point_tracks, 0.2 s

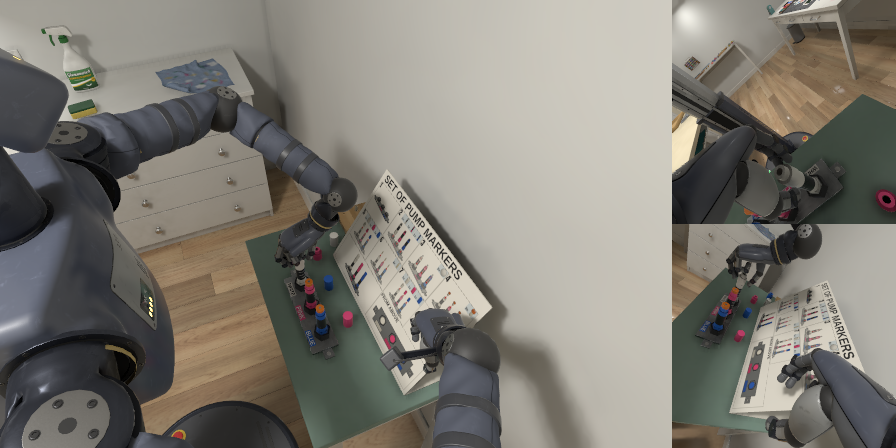R 161 232 772, 3 68 73, -8 -73 68, 45, tips 15 16 124, 23 77 125, 6 77 125, -10 40 66, -22 40 60. L -91 83 1025, 2 68 73, 96 -21 17, 33, tips 15 -21 125, 23 -69 126, 6 -69 125, -10 -42 57, -22 -41 53. Camera 929, -3 -68 -73
0: (432.2, 315.9, 0.684)
1: (427.1, 367.2, 0.750)
2: (419.2, 333.7, 0.794)
3: (0.015, 0.016, 0.124)
4: (0.023, 0.077, 0.125)
5: (0.006, 0.077, 0.125)
6: (-0.010, 0.040, 0.066)
7: (-0.022, 0.040, 0.060)
10: (292.6, 223.7, 0.937)
11: (308.0, 254.8, 1.030)
12: (286.7, 259.7, 1.021)
13: (0.015, -0.021, 0.125)
14: (0.023, -0.069, 0.126)
15: (0.006, -0.069, 0.125)
16: (-0.010, -0.042, 0.057)
17: (-0.022, -0.041, 0.053)

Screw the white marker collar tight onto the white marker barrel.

0: (431.6, 315.3, 0.685)
1: (426.6, 366.7, 0.750)
2: (418.7, 333.2, 0.795)
4: (0.024, 0.076, 0.125)
6: (-0.010, 0.040, 0.065)
7: (-0.021, 0.039, 0.059)
10: (292.4, 223.5, 0.938)
11: (305.9, 250.8, 1.038)
12: (288.2, 263.5, 1.013)
13: (0.015, -0.022, 0.125)
14: (0.023, -0.073, 0.126)
15: (0.006, -0.072, 0.125)
16: (-0.010, -0.041, 0.061)
17: (-0.021, -0.040, 0.059)
